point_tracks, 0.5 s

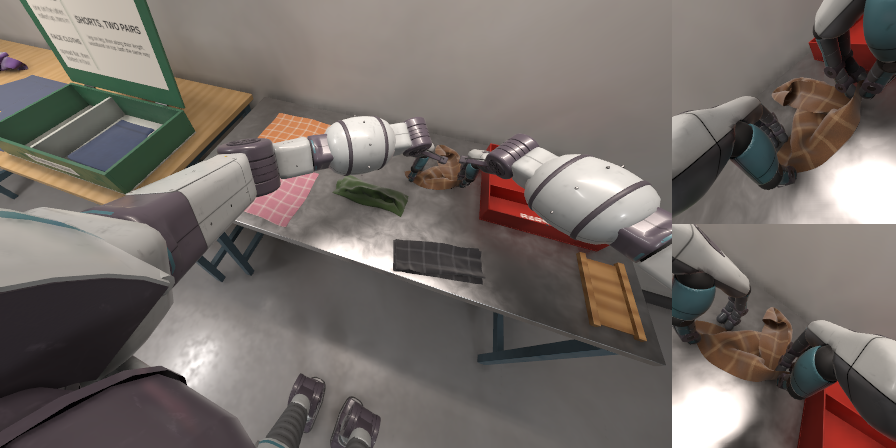R 445 -146 832, 1 53 85, 30 -81 50, 0, tips 22 52 152, 32 70 155, 6 65 152. L 300 -197 898, 1 53 85, -54 72 -44, 46, tips 21 -25 153, 29 -92 155, 5 -92 155. Base. Head 24 57. Camera 671, 0 -54 -84
0: (480.2, 154.6, 0.731)
1: (462.6, 183.3, 0.827)
2: (462.7, 179.1, 0.838)
3: (0.022, 0.052, 0.152)
4: (0.032, 0.070, 0.155)
5: (0.006, 0.065, 0.152)
10: (424.3, 144.9, 0.797)
11: (411.2, 176.3, 0.883)
12: (418.1, 165.3, 0.913)
13: (0.021, -0.025, 0.153)
14: (0.029, -0.092, 0.155)
15: (0.005, -0.092, 0.155)
base: (0.000, 0.000, 0.000)
head: (0.421, 1.001)

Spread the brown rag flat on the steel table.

0: (480.1, 154.7, 0.731)
1: (462.5, 183.3, 0.828)
2: (462.7, 179.2, 0.838)
3: (0.026, 0.079, 0.139)
4: (0.029, 0.049, 0.145)
5: (0.007, 0.059, 0.149)
10: (423.8, 145.9, 0.800)
11: (410.5, 177.2, 0.886)
12: (417.7, 165.9, 0.916)
13: (0.020, -0.022, 0.154)
14: (0.030, -0.091, 0.155)
head: (0.420, 1.001)
